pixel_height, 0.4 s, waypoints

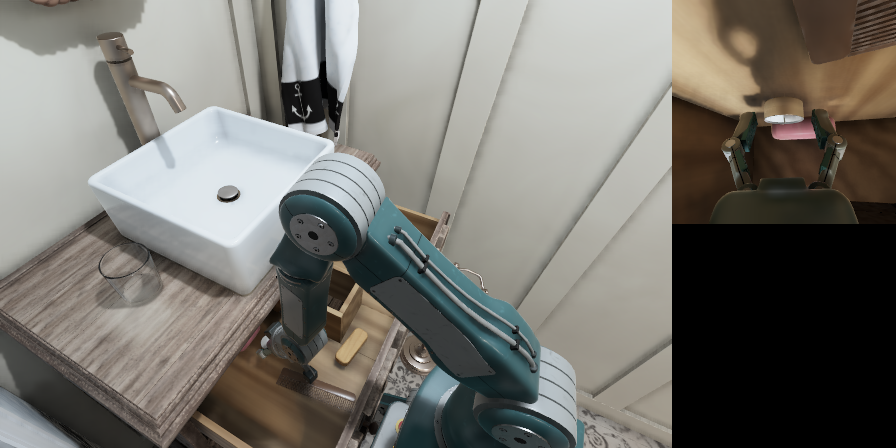R -142 784 395, -46 81 37, -62 1 -78, 52. Camera 803, 1 70 71, 100 -2 0

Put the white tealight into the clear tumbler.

R269342019501500500461
